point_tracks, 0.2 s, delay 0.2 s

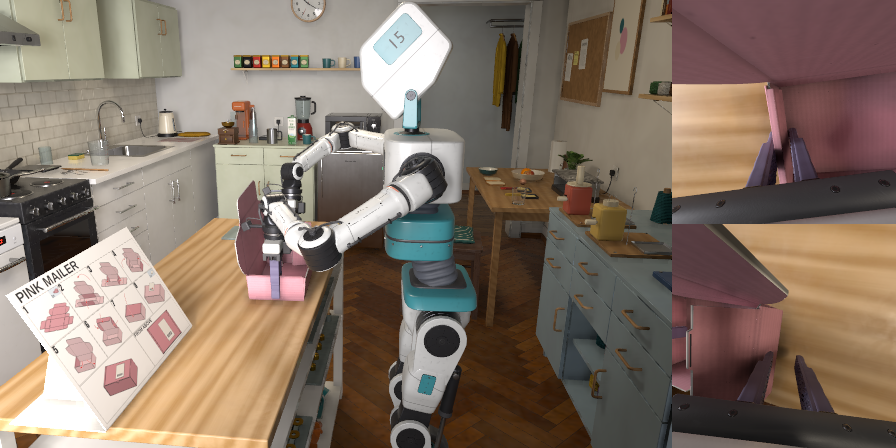R -150 85 1788, -2 100 4, 8 -4 100, 36. L -170 196 1542, 0 96 28, 7 -27 96, 18. Base. Camera 640, 0 -96 -28
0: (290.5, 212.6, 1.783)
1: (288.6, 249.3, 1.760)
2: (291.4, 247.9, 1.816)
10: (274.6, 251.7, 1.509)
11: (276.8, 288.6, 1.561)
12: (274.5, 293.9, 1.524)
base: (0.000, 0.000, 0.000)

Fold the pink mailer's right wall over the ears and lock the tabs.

0: (288.6, 222.6, 1.742)
1: (287.9, 260.7, 1.742)
2: (290.7, 255.0, 1.801)
10: (276.3, 250.0, 1.526)
11: (278.4, 287.0, 1.574)
12: (276.6, 291.2, 1.544)
